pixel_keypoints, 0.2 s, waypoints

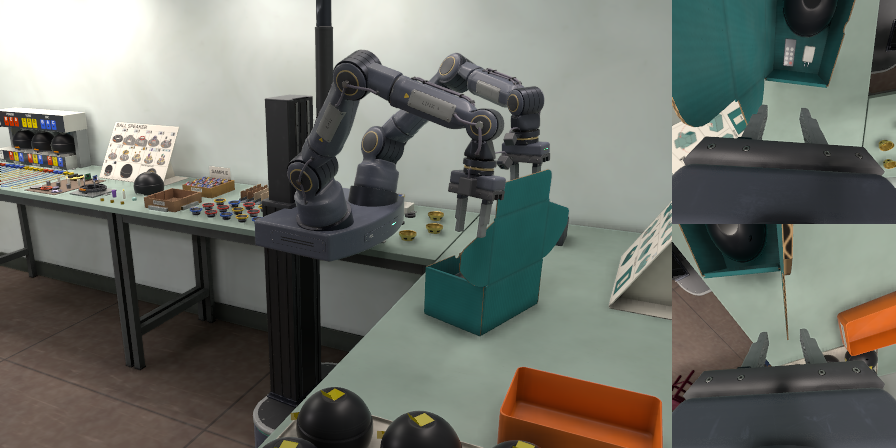R 292 11 1301, -8 97 22, 68 22 -70, 45. L 491 -92 1555, 9 95 29, -69 -15 71, 46. Base. Camera 1475, -1 -95 -30

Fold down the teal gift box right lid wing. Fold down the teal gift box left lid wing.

R640424500620501500645511500 L717380503704446503728450504 B500500500
